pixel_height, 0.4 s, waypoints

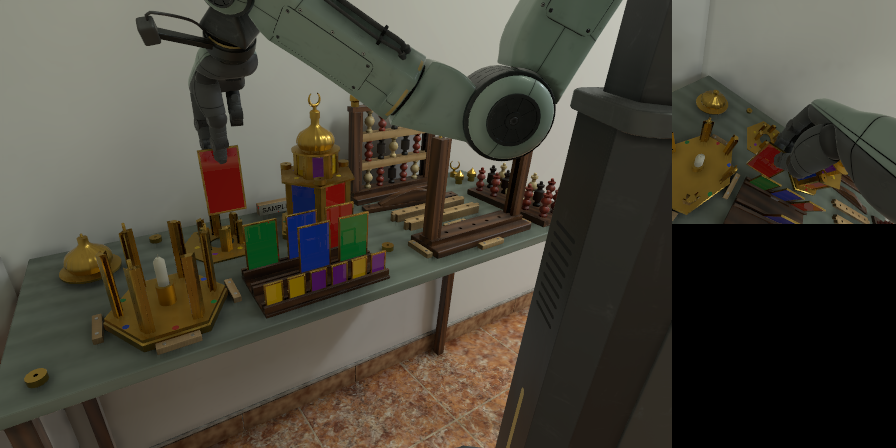R -185 171 624, -1 100 2, -45 -2 89, 0, tips 19 47 148, 31 65 150, 8 65 150, -13 52 67. Base. Camera 423, 0 43 90, 100 1 0

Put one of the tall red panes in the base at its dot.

R144149257502501501500t501514495i498493497m499492496r500500500 B500500500
